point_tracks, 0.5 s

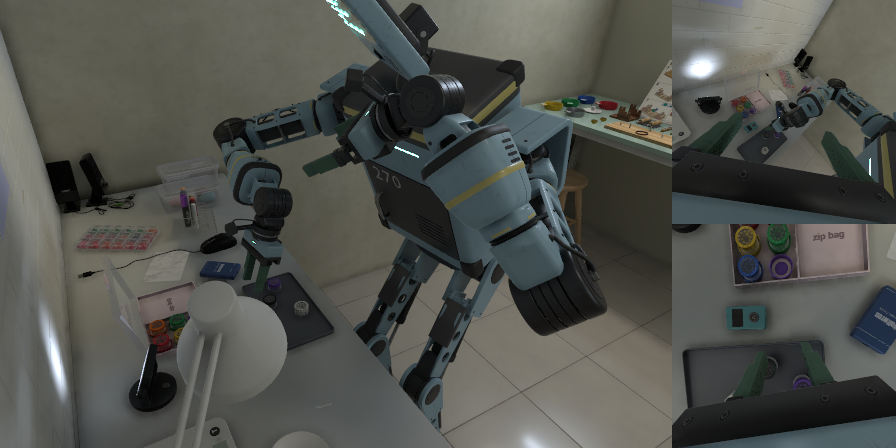R -203 140 1143, -28 91 31, -60 -41 68, 47. L -14 -127 783, -71 21 68, 41 -65 63, 110. Base. Camera 763, 1 -86 -50
0: (263.3, 235.8, 1.106)
1: (258.8, 286.8, 1.120)
2: (245.7, 273.2, 1.166)
10: (382.0, 122.3, 0.702)
11: (342.2, 127.1, 0.824)
12: (309.2, 169.8, 0.742)
base: (0.000, 0.000, 0.000)

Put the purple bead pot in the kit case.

0: (285.9, 226.9, 1.160)
1: (282.1, 275.8, 1.174)
2: (268.1, 263.5, 1.219)
10: (382.0, 122.1, 0.702)
11: (342.2, 127.1, 0.824)
12: (309.2, 169.8, 0.742)
